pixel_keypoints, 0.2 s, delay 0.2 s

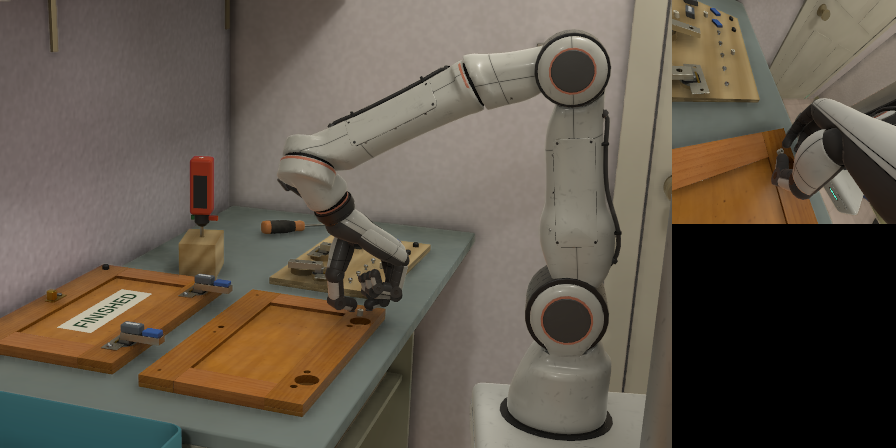R 41 149 1604, -11 97 24, 89 -1 45, 3, tips 25 49 155, 25 85 157, 9 61 105, -14 57 94, -31 55 84. Camera 1391, 3 -96 -26

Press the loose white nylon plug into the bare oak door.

R531524500523627503538623504t499500500i500500500m500500500r500500500l501500499
